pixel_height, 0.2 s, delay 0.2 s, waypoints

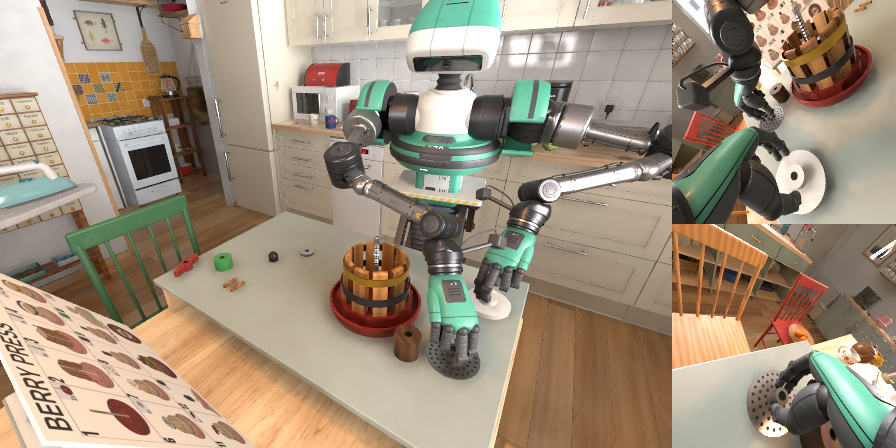R 201 463 405, 0 100 0, 3 0 -100, 20, tips 15 29 124, 24 64 125, 6 64 125, -10 40 66, -22 39 60. L 322 439 542, 0 100 0, 72 0 69, 51, tips 15 -14 124, 24 -80 125, 6 -81 125, -10 -41 66, -21 -39 59. Base. Camera 595, -1 45 89, 100 3 0

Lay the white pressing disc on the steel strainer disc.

R453347132500500500480t505540480i496477491m499480490r500501497l501501498 L490287157500499501501t500500500i500500500m500500500r500500500l501500499 B500500500
